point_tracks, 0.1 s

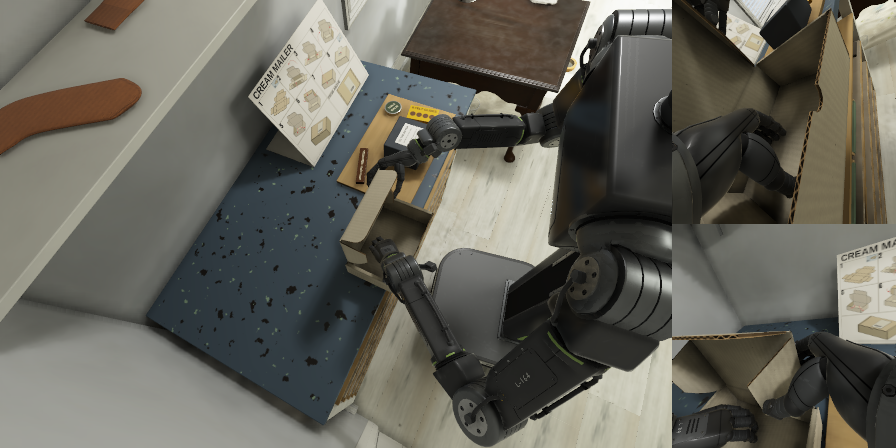R 118 -87 902, -28 93 25, -89 -34 29, 50, tips 11 6 104, 17 68 105, 4 68 105, -10 69 102, -23 71 92. L 145 96 976, 7 41 91, 30 86 -41, 66, tips 11 -1 105, 17 -79 106, 3 -80 105, -11 -82 102, -23 -81 89. Base. Camera 1759, -14 -40 -91
0: (395.9, 143.3, 0.872)
1: (393.8, 193.7, 0.892)
2: (368.5, 185.1, 0.912)
3: (0.011, 0.006, 0.104)
4: (0.017, 0.068, 0.105)
5: (0.004, 0.068, 0.105)
6: (-0.010, 0.069, 0.102)
7: (-0.023, 0.071, 0.092)
10: (390.3, 241.8, 0.868)
11: (392.9, 271.7, 0.959)
12: (381.8, 243.8, 0.994)
13: (0.011, -0.001, 0.105)
14: (0.017, -0.079, 0.106)
15: (0.003, -0.080, 0.105)
16: (-0.011, -0.082, 0.102)
17: (-0.023, -0.081, 0.089)
base: (0.000, 0.000, 0.000)

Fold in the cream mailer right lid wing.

0: (393.3, 145.2, 0.870)
1: (389.7, 195.0, 0.891)
2: (367.3, 187.4, 0.909)
3: (0.013, 0.016, 0.104)
4: (0.017, 0.065, 0.105)
5: (0.003, 0.068, 0.105)
6: (-0.010, 0.065, 0.102)
7: (-0.023, 0.066, 0.092)
10: (390.5, 243.3, 0.874)
11: (393.3, 273.5, 0.964)
12: (382.0, 245.2, 1.001)
13: (0.012, 0.001, 0.105)
14: (0.017, -0.080, 0.106)
17: (-0.023, -0.082, 0.089)
